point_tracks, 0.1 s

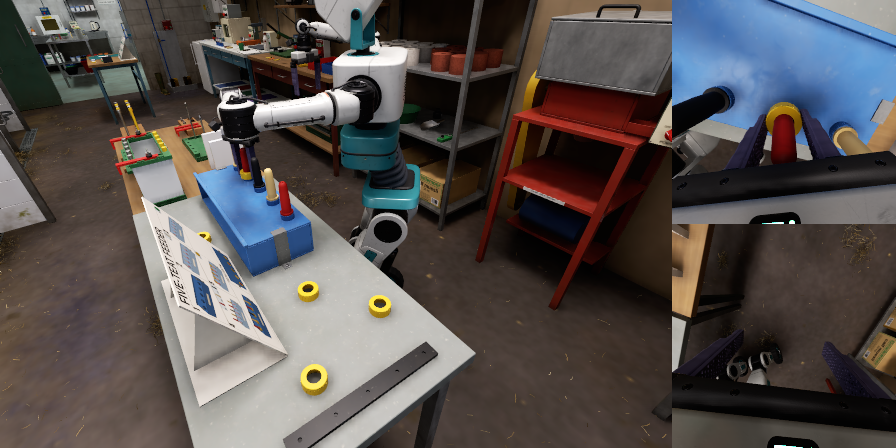R -134 -640 1567, 4 82 57, 67 -45 59, 128. L -317 -185 1185, 4 82 57, -85 -27 44, 53. Base. Camera 643, -4 -82 -57
0: (304.5, 60.8, 1.498)
1: (295.3, 91.9, 1.523)
2: (317.8, 85.4, 1.611)
10: (239.9, 139.6, 1.116)
11: (239.5, 169.7, 1.201)
12: (254.4, 173.8, 1.169)
base: (0.000, 0.000, 0.000)

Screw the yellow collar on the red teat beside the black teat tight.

0: (304.6, 60.8, 1.498)
1: (295.5, 91.9, 1.523)
2: (317.9, 85.4, 1.611)
10: (240.1, 139.7, 1.116)
11: (244.1, 168.6, 1.208)
12: (250.1, 175.1, 1.162)
